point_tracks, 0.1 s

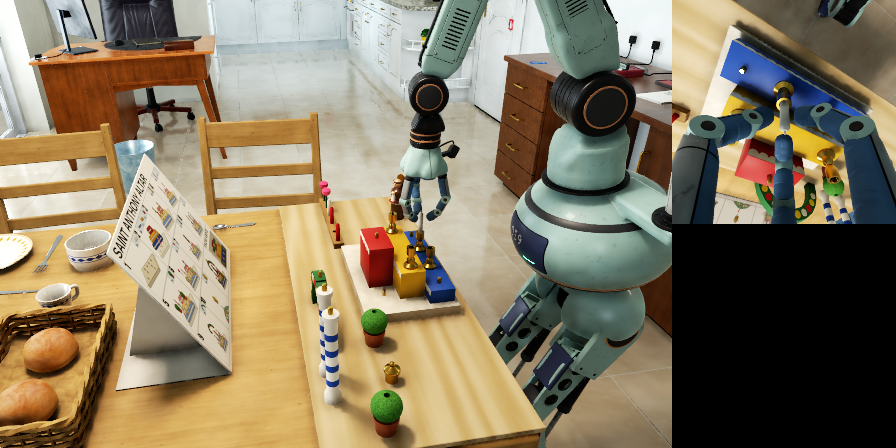R 178 -23 1128, 2 89 45, 16 44 -88, 23, tips 0 -19 146, 17 9 146, -17 10 146. Base. Camera 663, -2 -88 -47
0: (423.1, 157.6, 1.074)
1: (416.9, 207.5, 1.147)
2: (423.0, 216.2, 1.109)
3: (0.000, -0.019, 0.146)
4: (0.017, 0.009, 0.146)
5: (-0.017, 0.010, 0.146)
base: (0.000, 0.000, 0.000)

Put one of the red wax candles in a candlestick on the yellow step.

0: (422.1, 145.3, 1.064)
1: (415.9, 196.4, 1.137)
2: (422.2, 204.9, 1.098)
4: (0.018, 0.010, 0.146)
5: (-0.018, 0.010, 0.146)
